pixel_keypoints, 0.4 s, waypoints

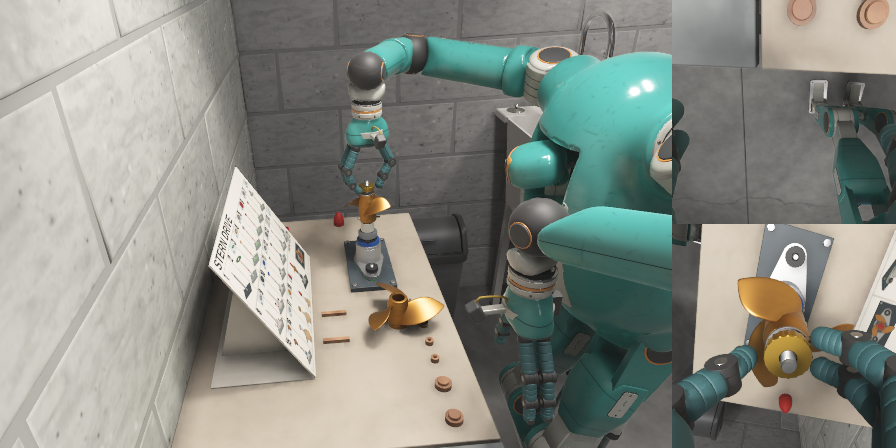R 67 -85 1092, 4 88 47, -94 20 -29, 35, tips 0 -27 145, 12 26 146, -12 25 146. L 260 209 735, 6 88 48, -5 -47 88, 126, tips 0 75 145, 12 -74 147, -12 -74 147. Base. Camera 1453, -5 -88 -47

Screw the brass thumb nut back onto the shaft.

R529356501532429517527447484t500499500i500501500m500500500 L690616500 B500500500
